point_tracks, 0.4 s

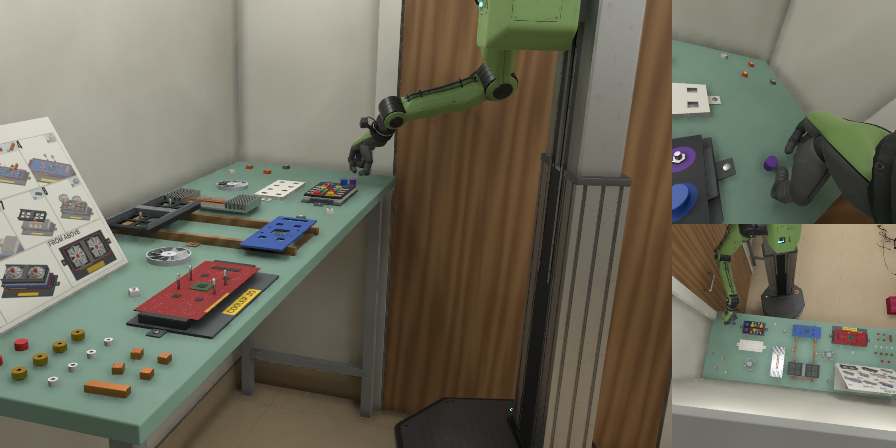R 62 -137 2001, -15 96 22, -44 -27 86, 12, tips 17 28 107, 18 67 108, 6 43 74, -10 41 66. Base. Camera 454, 3 -96 -28
0: (363.8, 132.6, 1.974)
1: (359.5, 175.8, 1.987)
2: (354.3, 173.4, 2.015)
3: (0.017, 0.028, 0.107)
4: (0.018, 0.067, 0.108)
5: (0.006, 0.043, 0.074)
6: (-0.010, 0.041, 0.066)
base: (0.000, 0.000, 0.000)

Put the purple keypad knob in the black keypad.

0: (359.0, 137.4, 1.976)
1: (355.4, 180.6, 1.988)
2: (349.5, 178.2, 2.015)
3: (0.017, 0.027, 0.107)
4: (0.017, 0.066, 0.108)
5: (0.006, 0.044, 0.074)
6: (-0.010, 0.040, 0.066)
